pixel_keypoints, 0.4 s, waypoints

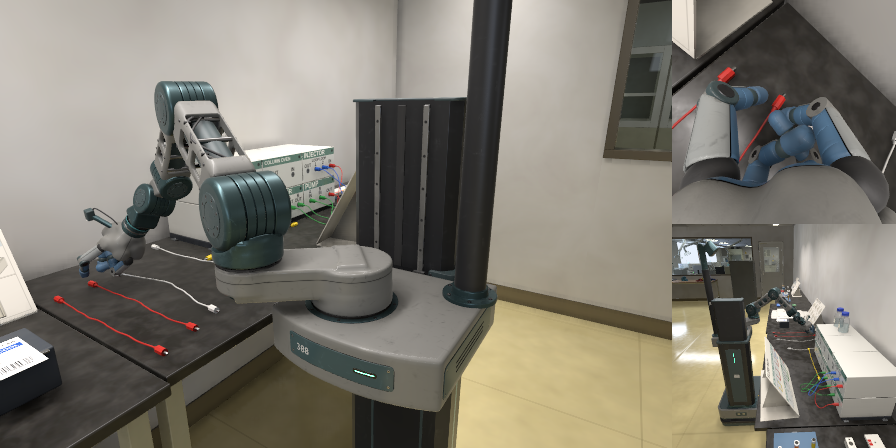R -589 116 1062, -66 65 37, 49 0 87, 10, tips 0 -41 158, 4 0 151, 0 -13 139, 23 0 98. Base. Camera 1250, -2 -96 -29

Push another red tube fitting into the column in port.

R288540511260584511274581516t500500500i486500489m500507506r500500500 B500500500
